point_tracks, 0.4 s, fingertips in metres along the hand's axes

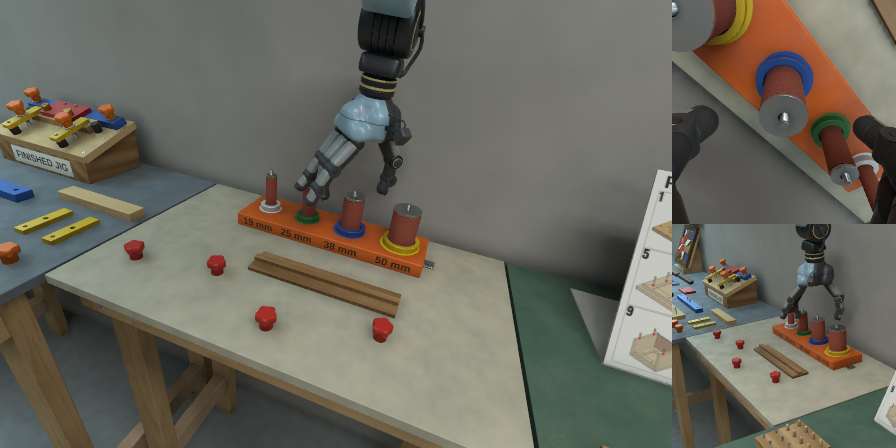R 40 -73 658, -15 82 55, -89 13 -44, 109, tips 0 -65 177, 30 108 169, 0 67 178, -30 104 173. Camera 384, 12 -86 -49
0: (368.0, 126.0, 0.592)
1: (382.4, 183.4, 0.686)
2: (325.6, 188.4, 0.630)
3 thumb: (0.000, -0.065, 0.177)
4 index: (0.030, 0.108, 0.169)
5 middle: (0.000, 0.067, 0.178)
6 ring: (-0.030, 0.104, 0.173)

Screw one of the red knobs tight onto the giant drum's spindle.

0: (368.0, 126.0, 0.592)
1: (391.0, 182.6, 0.696)
2: (315.1, 189.3, 0.621)
3 thumb: (0.000, -0.093, 0.176)
4 index: (0.030, 0.091, 0.178)
5 middle: (0.000, 0.090, 0.178)
6 ring: (-0.030, 0.096, 0.176)
